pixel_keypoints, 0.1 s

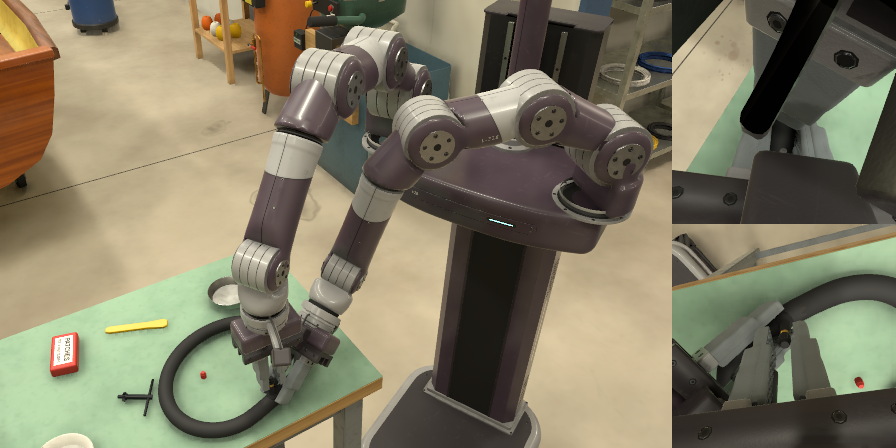R -102 238 992, 0 81 58, -86 29 -41, 17. L -96 271 1025, -49 86 -11, -77 -38 51, 23. Base. Camera 839, 0 -81 -58

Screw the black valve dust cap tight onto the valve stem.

R429642500441714505427737495 L477650500436743494445753506 B500500500
